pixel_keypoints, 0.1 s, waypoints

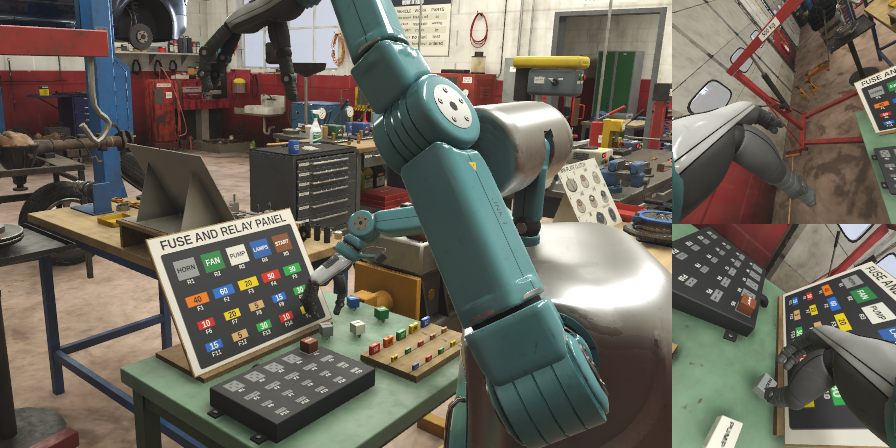R -25 208 1475, -3 97 24, -92 8 -40, 40, tips 15 19 124, 24 74 125, 7 74 125. L -118 -191 862, -11 96 26, 98 16 -15, 96, tips 15 12 123, 21 -106 124, 4 -106 125. Base. Camera 639, 2 -97 -25

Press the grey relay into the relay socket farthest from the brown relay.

R491569506502637506476641507t500501500i500500500m500500500 L420159500455302500375288500 B499500500
